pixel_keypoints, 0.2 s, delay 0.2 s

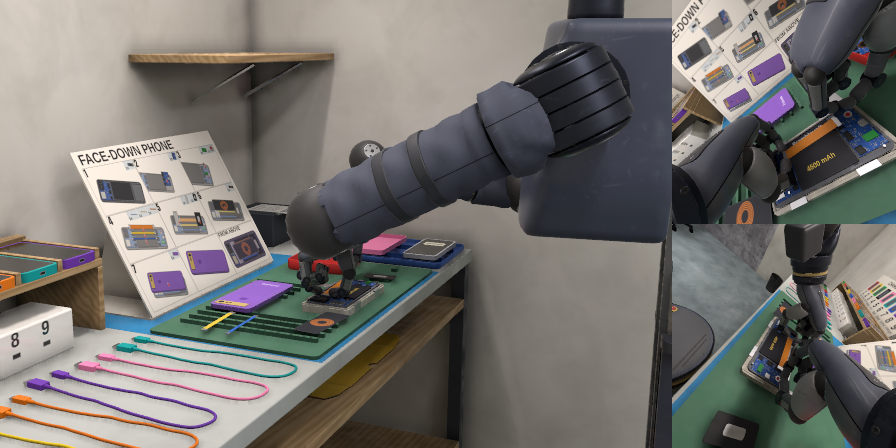R 26 84 1579, -3 99 14, -41 11 -91, 0, tips 17 39 106, 20 51 108, 6 44 68, -10 41 60, -21 40 55. L -20 126 1475, -4 98 21, 91 12 -39, 4, tips 18 -33 107, 18 -59 108, 7 -45 66, -10 -42 59, -21 -41 53. Base. Camera 1291, 0 -98 -20

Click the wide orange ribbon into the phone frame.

R514472495515569497509573494t501501499i500499499m500500501r500500500l500500500 L490506500493611501483608500t500497498i500504499m500500500r500500500l501501500 B500500500
